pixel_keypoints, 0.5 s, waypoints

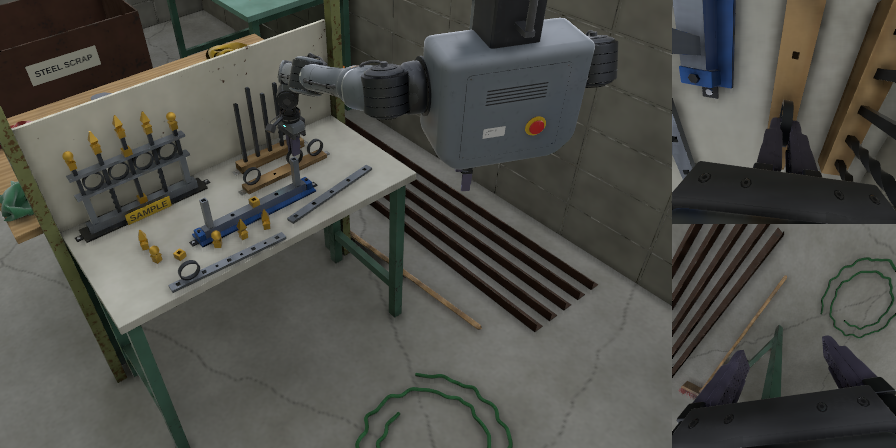R 416 -153 2030, 5 75 66, 2 66 -75, 94. L -142 -250 2091, 5 75 66, -60 -51 62, 12. Base. Camera 1260, -5 -75 -66

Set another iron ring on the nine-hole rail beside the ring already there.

R628384500 L453332487455376486458380489 B500500500
